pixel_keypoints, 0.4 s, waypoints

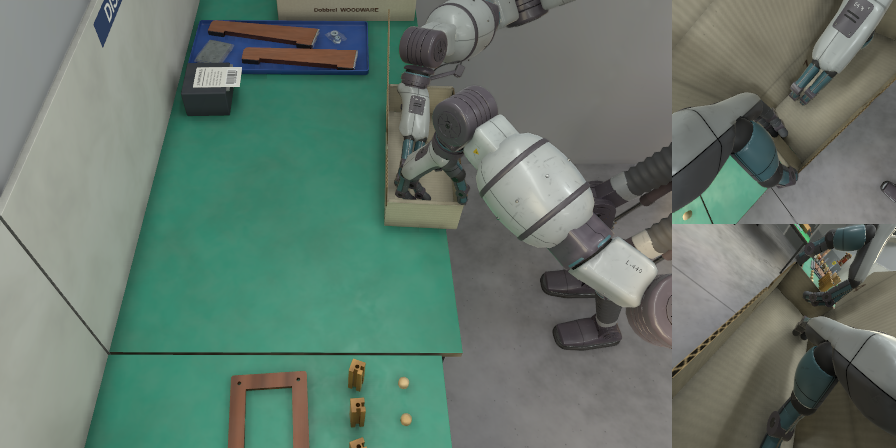R 160 -165 1355, -20 58 79, -7 79 -61, 119, tips 21 -43 131, 29 157 132, 6 161 131. L 216 -54 1166, 42 64 65, 85 -3 -52, 66, tips 20 -15 153, 30 -95 155, 9 -108 155. Base. Camera 1790, 0 -59 -80

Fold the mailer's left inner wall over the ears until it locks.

R581351517564374515566436517t507501501i513489506m500500501 L600376456628444475583441464t501503500i500493499m497506499 B500500500
